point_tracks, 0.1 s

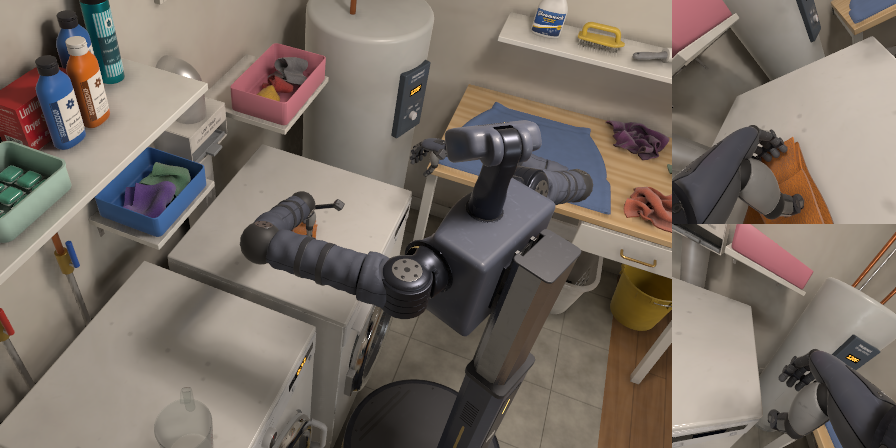R 268 -182 1947, -29 62 73, -57 -73 38, 42, tips 15 19 124, 21 75 125, 4 75 125, -13 76 122, -27 78 109. L -82 15 1854, 1 72 70, 8 70 -71, 64, tips 15 -8 125, 21 -86 125, 4 -86 125, -13 -86 122, -27 -87 110. Base. Camera 2224, 6 -70 -71
0: (435.0, 138.5, 1.859)
1: (425.5, 172.4, 1.935)
2: (413.4, 158.9, 1.958)
3: (0.015, 0.019, 0.124)
4: (0.021, 0.075, 0.125)
5: (0.004, 0.075, 0.125)
6: (-0.013, 0.076, 0.122)
7: (-0.027, 0.078, 0.109)
10: (306.0, 198.3, 1.770)
11: (308.4, 237.7, 1.824)
12: (307.2, 218.3, 1.883)
13: (0.015, -0.008, 0.125)
14: (0.021, -0.086, 0.125)
15: (0.004, -0.086, 0.125)
16: (-0.013, -0.086, 0.122)
17: (-0.027, -0.087, 0.110)
base: (0.000, 0.000, 0.000)

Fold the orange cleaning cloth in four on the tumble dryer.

0: (435.0, 138.5, 1.859)
1: (425.6, 172.4, 1.935)
2: (413.4, 158.9, 1.959)
3: (0.015, 0.018, 0.124)
5: (0.004, 0.076, 0.125)
10: (305.6, 203.2, 1.760)
11: (307.9, 240.6, 1.823)
12: (306.8, 221.5, 1.875)
13: (0.015, -0.013, 0.125)
14: (0.021, -0.080, 0.125)
15: (0.004, -0.081, 0.125)
16: (-0.013, -0.082, 0.122)
17: (-0.028, -0.086, 0.109)
